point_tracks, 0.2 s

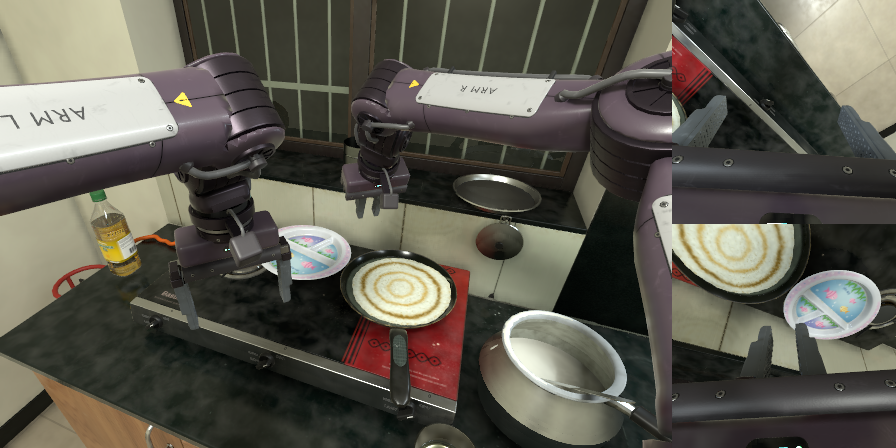R 63 -28 717, -5 55 84, -98 15 -16, 22. L -126 106 477, 0 85 53, -91 21 -35, 110. Camera 733, 0 -85 -53
0: (375.5, 168.7, 0.616)
1: (376.9, 207.6, 0.720)
2: (356.7, 210.7, 0.714)
10: (225.0, 226.4, 0.413)
11: (187.8, 317.8, 0.454)
12: (286.6, 289.2, 0.499)

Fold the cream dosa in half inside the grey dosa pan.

0: (369.9, 166.8, 0.629)
1: (371.7, 203.7, 0.734)
2: (351.8, 206.6, 0.728)
10: (225.7, 227.0, 0.413)
11: (188.4, 318.3, 0.454)
12: (287.2, 289.6, 0.499)
